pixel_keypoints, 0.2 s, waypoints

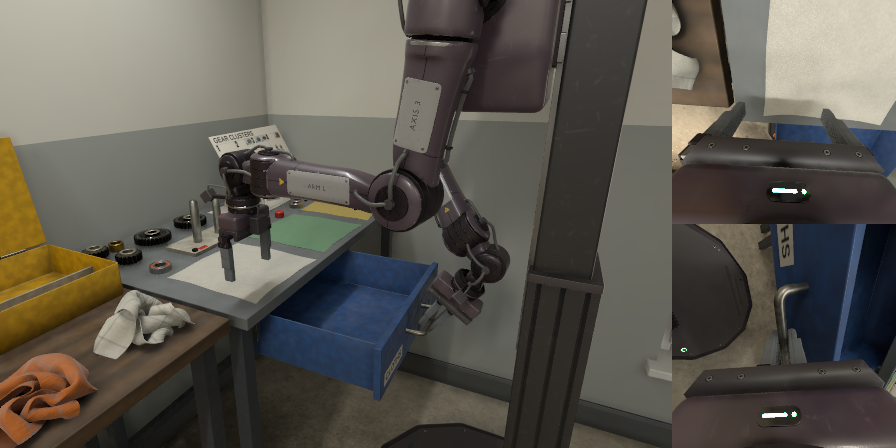R 210 225 960, -50 70 51, -74 -65 16, 12. L -186 86 899, 1 95 32, 46 -29 84, 110. Base. Camera 1237, -1 -95 -32

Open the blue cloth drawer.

R630598492600651492592643490 L408478500 B500500500
